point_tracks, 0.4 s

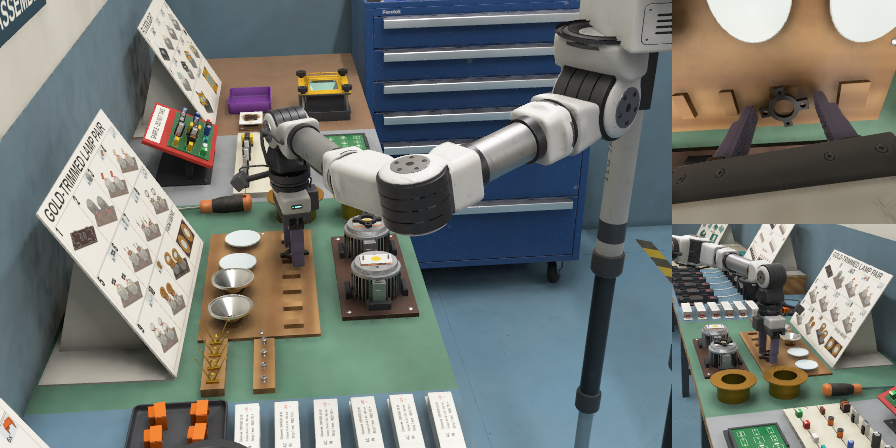R -73 44 1566, 3 90 44, -22 -42 88, 66. Base. Camera 741, -2 -90 -43
0: (289.4, 185.1, 1.514)
1: (297.7, 259.9, 1.528)
2: (288.7, 237.9, 1.604)
base: (0.000, 0.000, 0.000)

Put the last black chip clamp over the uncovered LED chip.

0: (289.3, 185.1, 1.513)
1: (296.5, 257.1, 1.537)
2: (289.7, 240.4, 1.594)
